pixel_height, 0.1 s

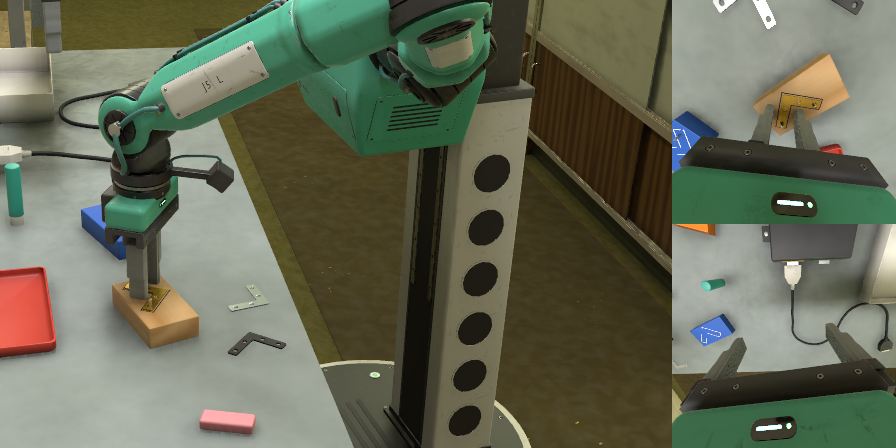R -386 485 1536, 0 100 0, -38 0 93, 110. L -194 666 1157, 0 100 0, -23 0 -97, 28. Camera 706, 2 45 89, 100 -5 0

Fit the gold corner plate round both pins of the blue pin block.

R045030221500500500500 L144280040500499500490
